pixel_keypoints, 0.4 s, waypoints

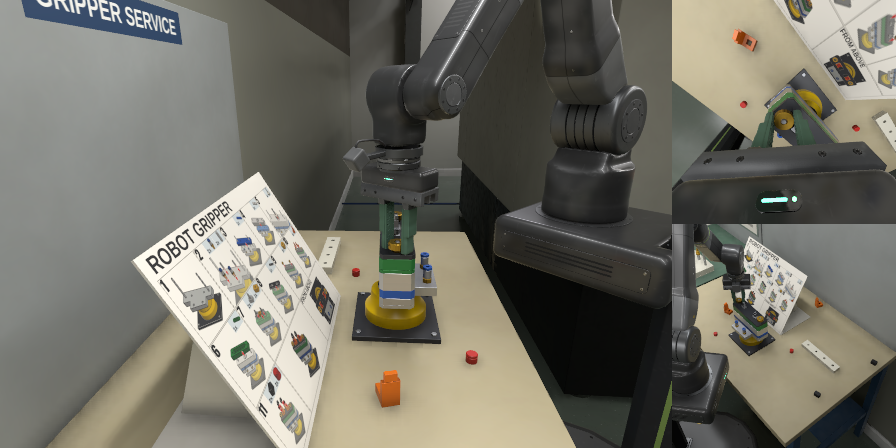R 96 29 658, 3 95 32, -72 -20 67, 27. Base. Camera 1201, -3 -95 -32

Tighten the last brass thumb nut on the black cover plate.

R561414500576534492545520508 B500500500
